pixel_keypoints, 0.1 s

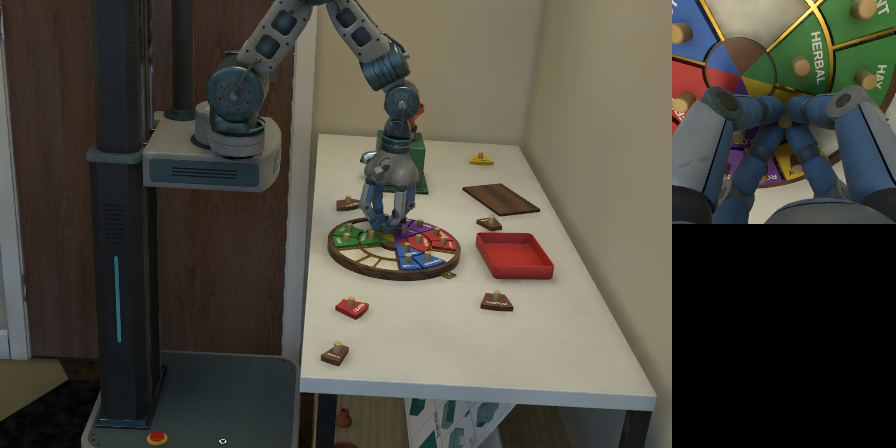R 101 -2 1877, -11 92 36, -40 -38 83, 10, tips 0 -14 157, 15 0 157, 0 14 157, -14 0 157. Base. Camera 783, 6 -91 -40

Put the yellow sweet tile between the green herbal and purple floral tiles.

R555414500552502498543491502t500494500i506500500m500506500r494500500
